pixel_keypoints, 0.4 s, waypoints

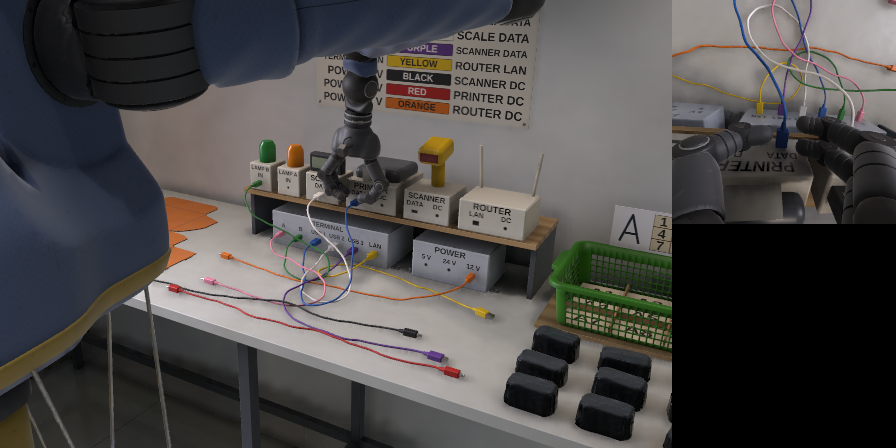R 37 -55 1559, -5 90 43, -88 -25 40, 26, tips 0 -25 158, 15 23 160, -15 25 160. Base. Camera 662, 0 -94 -35

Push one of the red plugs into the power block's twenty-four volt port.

R511379475515459476499453475t500500500i500499499m500498500 B500500500
